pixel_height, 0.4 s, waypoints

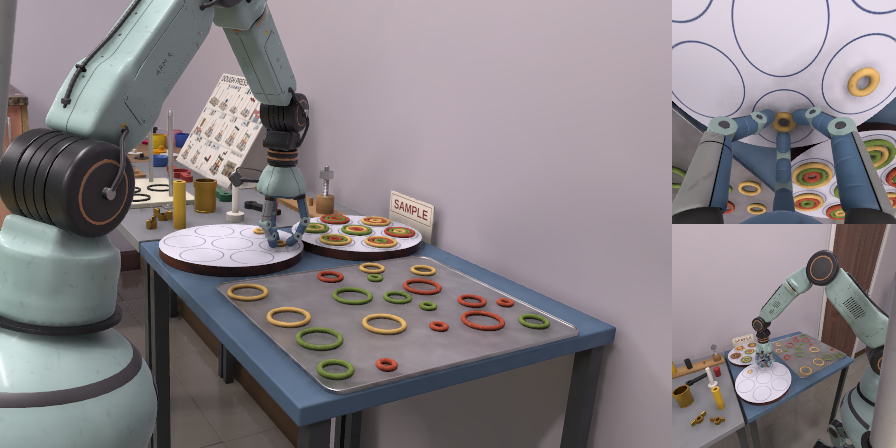R -91 384 1281, 0 100 0, 51 0 86, 24, tips 0 -20 146, 17 10 146, -18 10 146. Base. Camera 419, 1 26 96, 100 -5 0

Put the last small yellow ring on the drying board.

R279238034500500500501t500499500i501500500m499500500 B500500500
